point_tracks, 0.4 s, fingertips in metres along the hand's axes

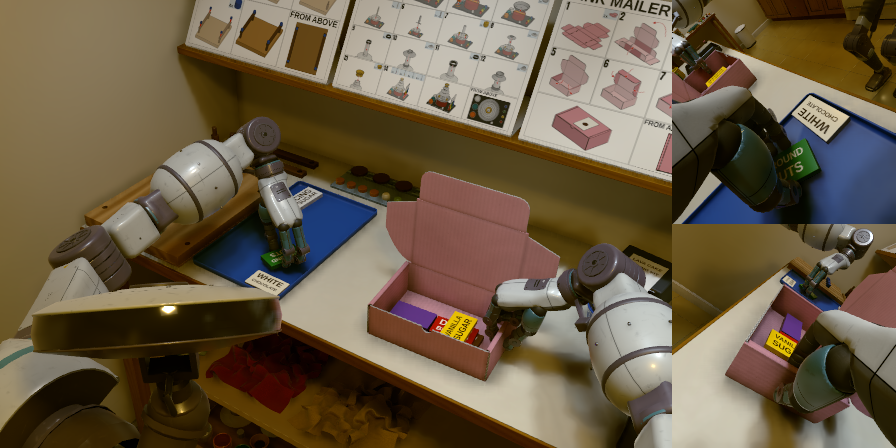R 315 215 1412, -13 76 63, -84 -42 34, 0, tips 21 51 154, 24 76 154, 9 56 78. L -118 61 1659, 0 82 57, -58 -47 66, 43, tips 22 -25 153, 30 -88 154, 6 -89 155. Base. Camera 1852, 0 -82 -57
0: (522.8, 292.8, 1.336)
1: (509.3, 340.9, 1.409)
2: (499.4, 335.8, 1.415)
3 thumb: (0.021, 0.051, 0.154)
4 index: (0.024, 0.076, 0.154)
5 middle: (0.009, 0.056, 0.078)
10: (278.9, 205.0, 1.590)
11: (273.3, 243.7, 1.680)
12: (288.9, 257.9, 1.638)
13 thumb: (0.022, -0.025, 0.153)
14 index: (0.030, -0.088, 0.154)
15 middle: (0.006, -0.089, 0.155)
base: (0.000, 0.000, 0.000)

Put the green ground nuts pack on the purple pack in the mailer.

0: (522.9, 293.3, 1.337)
1: (509.5, 341.4, 1.409)
2: (499.4, 336.2, 1.416)
3 thumb: (0.022, 0.058, 0.151)
4 index: (0.025, 0.069, 0.152)
10: (278.7, 188.2, 1.566)
11: (274.8, 230.0, 1.651)
12: (287.0, 240.8, 1.618)
13 thumb: (0.022, -0.034, 0.152)
14 index: (0.030, -0.083, 0.154)
15 middle: (0.006, -0.087, 0.154)
